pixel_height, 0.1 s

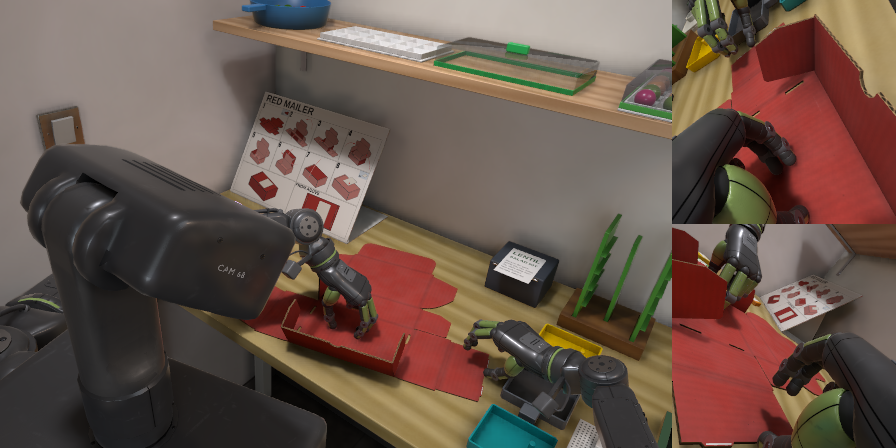R 303 684 725, -34 82 46, -50 -57 65, 41, tips 15 19 125, 24 76 125, 6 76 125, -10 40 66, -21 39 60. L 59 697 810, -1 100 1, -95 -1 30, 36, tips 15 -21 124, 24 -72 125, 6 -72 125, -10 -40 66, -21 -39 60. Base. Camera 715, 3 50 87, 100 -6 0

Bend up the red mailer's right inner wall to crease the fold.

R477357029500500500501t500499500i500500500m500500500r500500499l500500500 L343333000501500504509t500500500i500487501m500496502r500500500l500499500 B500500500
